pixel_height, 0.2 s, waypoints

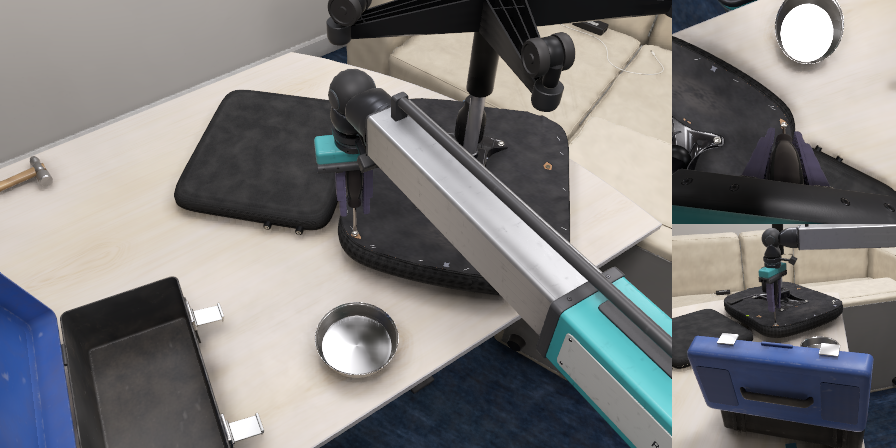R 4 920 827, 0 100 0, -99 0 -10, 32. Camera 1070, -3 76 65, 100 3 0

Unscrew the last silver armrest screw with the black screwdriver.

R354207146500451500468
